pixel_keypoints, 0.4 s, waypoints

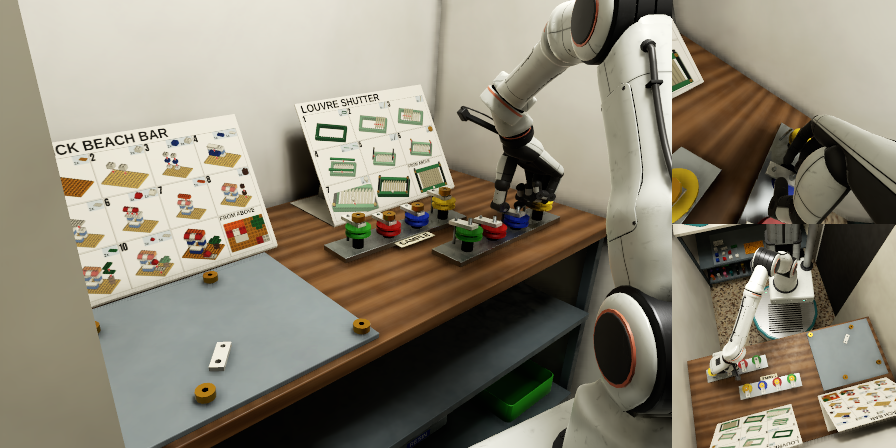R 395 -26 1173, -11 92 38, 82 -13 55, 13, tips 24 42 154, 25 91 156, 9 62 105, -14 57 94, -30 55 84. Base. Camera 1330, -1 -91 -41

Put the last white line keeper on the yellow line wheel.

R685374474666454474678452477t500500500i499501500m500500500r500500500l500500500 B500500500
